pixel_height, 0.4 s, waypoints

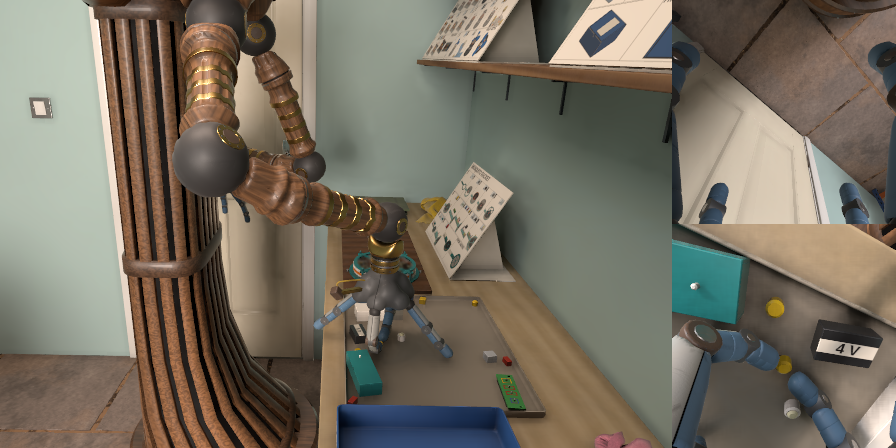R 110 601 986, 0 100 0, 36 0 93, 20, tips 0 -20 163, 146 0 157, 0 20 163, -145 0 159. L -440 610 1896, 0 100 0, -1 0 -100, 195, tips 0 110 179, 110 0 179, 0 -110 179, -110 0 179. Base. Camera 611, 1 31 95, 100 -2 0

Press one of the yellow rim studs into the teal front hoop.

R379344010500500500490t500505500i500500500m500495500r499500499 L218217001 B500500500
